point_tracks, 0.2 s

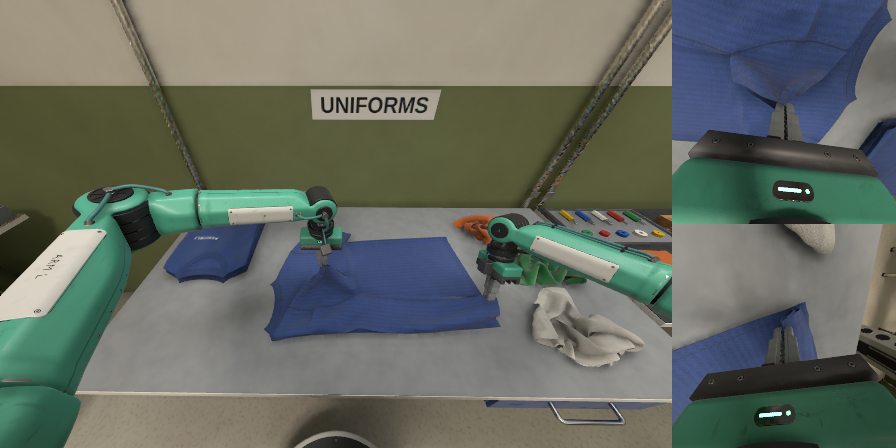R 447 207 652, 0 94 33, 0 33 -94, 3. L -40 113 672, -1 77 64, -100 0 0, 2. Base. Head 0 40. Camera 1437, 0 -76 -65
0: (498.6, 257.2, 0.612)
1: (485.9, 291.5, 0.663)
2: (491.1, 296.5, 0.642)
10: (320.2, 230.8, 0.596)
11: (318.0, 260.7, 0.672)
12: (325.3, 260.8, 0.672)
base: (0.000, 0.000, 0.000)
head: (0.001, 0.697)

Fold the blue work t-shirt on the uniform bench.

0: (495.2, 257.6, 0.625)
1: (483.9, 292.1, 0.672)
2: (488.7, 296.6, 0.652)
10: (321.1, 235.0, 0.620)
11: (319.3, 263.2, 0.697)
12: (325.7, 263.2, 0.697)
